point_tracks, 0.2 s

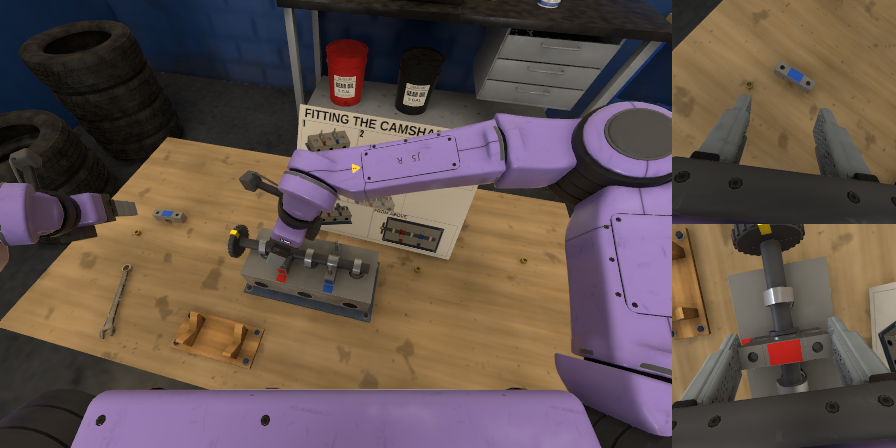R -107 36 531, -36 44 82, 22 -81 54, 79. L -453 -23 537, -16 -6 99, 97 -21 15, 60. Base. Head 0 56. Camera 610, 0 -56 -83
0: (296.0, 212.3, 0.433)
1: (272.5, 263.2, 0.504)
2: (289.1, 220.9, 0.558)
10: (59.5, 212.5, 0.419)
11: (131.9, 207.4, 0.543)
12: (88.6, 215.6, 0.531)
base: (0.000, 0.000, 0.000)
head: (0.000, 0.978)

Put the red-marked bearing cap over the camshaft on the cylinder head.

0: (296.4, 215.6, 0.439)
1: (274.1, 263.1, 0.513)
2: (288.8, 225.3, 0.562)
10: (59.6, 212.5, 0.419)
11: (132.0, 207.4, 0.543)
12: (88.7, 215.6, 0.531)
